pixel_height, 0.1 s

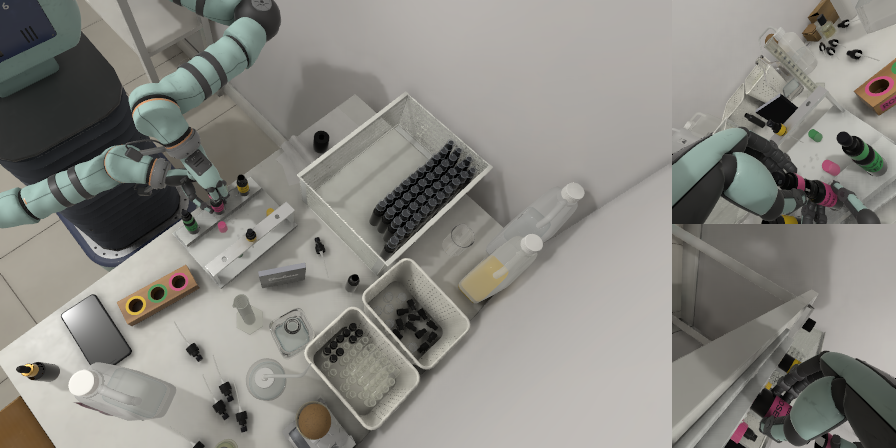R -180 882 407, 66 31 -68, 72 0 69, 20, tips 13 21 105, 20 54 106, 5 54 105. L -177 816 402, 4 100 5, -76 0 65, 15, tips 13 -25 104, 19 -52 105, 5 -52 105. Base. Camera 928, 9 92 38, 100 -9 0

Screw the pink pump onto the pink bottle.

R216202046500500500485t500505498i500494499m500497500 L212191112500500500485t500493498i500502499m500505498 B500500500
